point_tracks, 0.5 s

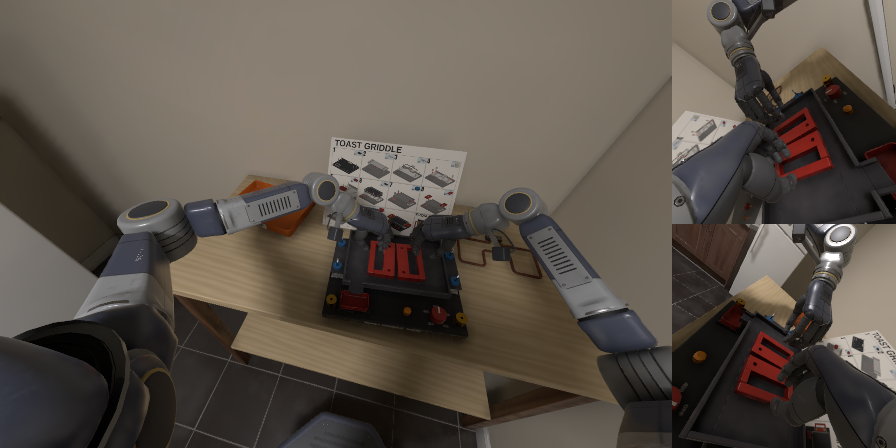R 236 76 638, -9 63 77, -94 -31 14, 24, tips 15 27 124, 21 66 125, 4 67 126, -13 67 122, -28 69 109. L 102 61 653, 11 66 74, -99 8 8, 24, tips 15 -28 124, 20 -67 125, 3 -66 125, -13 -67 122, -28 -69 109. Base. Camera 627, 0 -70 -71
0: (444.0, 222.8, 0.545)
1: (432.5, 254.2, 0.634)
2: (415.9, 248.8, 0.641)
3: (0.015, 0.027, 0.124)
4: (0.021, 0.066, 0.125)
5: (0.004, 0.067, 0.126)
6: (-0.013, 0.067, 0.122)
7: (-0.028, 0.069, 0.109)
10: (372.6, 215.3, 0.564)
11: (364.3, 246.1, 0.655)
12: (380.6, 244.8, 0.651)
13: (0.015, -0.028, 0.124)
14: (0.020, -0.067, 0.125)
15: (0.003, -0.066, 0.125)
16: (-0.013, -0.067, 0.122)
17: (-0.028, -0.069, 0.109)
base: (0.000, 0.000, 0.000)

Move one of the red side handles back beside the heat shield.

0: (443.5, 223.0, 0.546)
1: (432.2, 254.4, 0.635)
2: (415.5, 249.0, 0.642)
4: (0.021, 0.067, 0.125)
10: (371.7, 215.2, 0.565)
11: (363.5, 245.9, 0.656)
12: (379.8, 244.7, 0.653)
16: (-0.012, -0.068, 0.122)
